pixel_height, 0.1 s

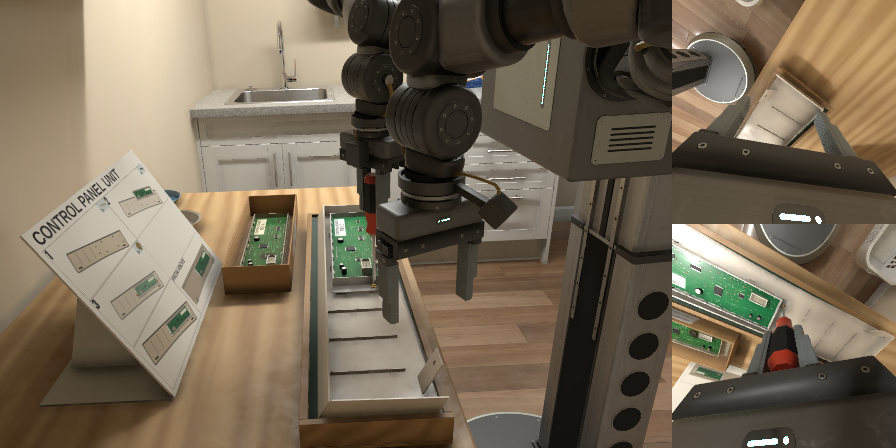R 53 311 824, 1 100 1, 66 0 -75, 28. L 96 316 526, 2 100 0, -90 1 -43, 91. Base. Camera 516, -1 38 92, 100 3 0

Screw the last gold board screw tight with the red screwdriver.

R372204205499501500472 L427298200
